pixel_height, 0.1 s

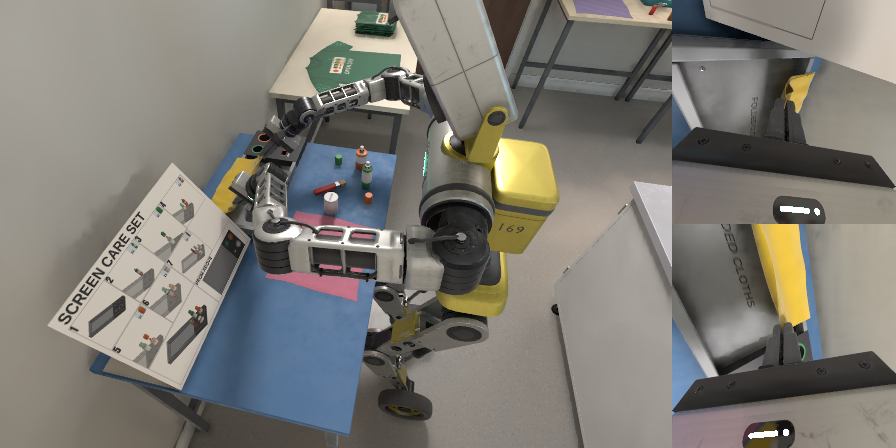R -231 762 925, -68 73 -7, -73 -67 17, 2. L -278 763 711, -60 74 31, -73 -66 16, 2. Base. Camera 839, 0 77 64, 100 0 0

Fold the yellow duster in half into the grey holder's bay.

R270159055501500504498 L246207055501500504498 B500500500
